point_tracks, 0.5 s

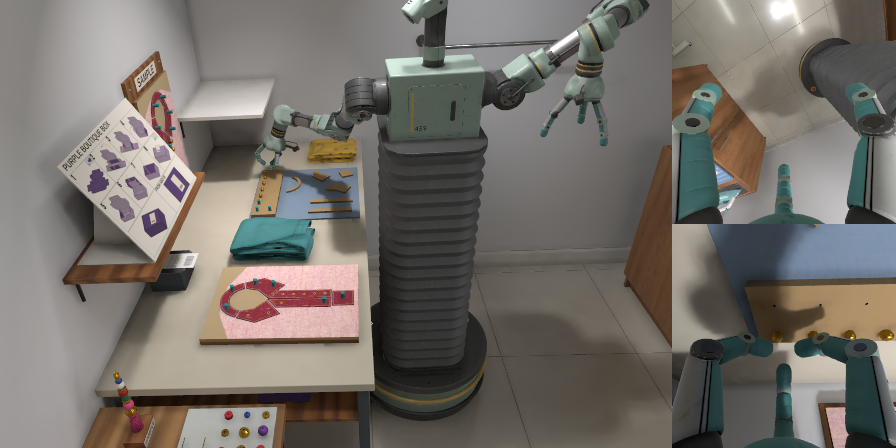R -286 -245 2250, -32 79 52, -49 33 -81, 27, tips 0 -22 133, 19 11 132, -18 10 132. L 627 -245 1394, 5 83 55, -100 5 2, 142, tips 0 82 147, 71 -41 147, -71 -41 147. Base. Camera 1073, -5 -84 -55
0: (274.7, 140.1, 2.188)
1: (270.5, 163.7, 2.269)
2: (263.9, 166.3, 2.231)
3: (0.000, -0.022, 0.133)
4: (0.019, 0.011, 0.132)
5: (-0.018, 0.010, 0.132)
10: (584.5, 84.5, 1.328)
11: (543.8, 131.0, 1.395)
12: (606.3, 127.8, 1.392)
13: (0.000, 0.082, 0.147)
14: (0.071, -0.041, 0.147)
15: (-0.071, -0.041, 0.147)
base: (0.000, 0.000, 0.000)

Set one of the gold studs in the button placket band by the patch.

0: (275.1, 143.5, 2.206)
1: (270.9, 166.6, 2.287)
2: (264.4, 169.4, 2.250)
3: (0.000, -0.021, 0.132)
10: (584.4, 84.6, 1.328)
11: (543.7, 131.1, 1.395)
12: (606.3, 127.8, 1.392)
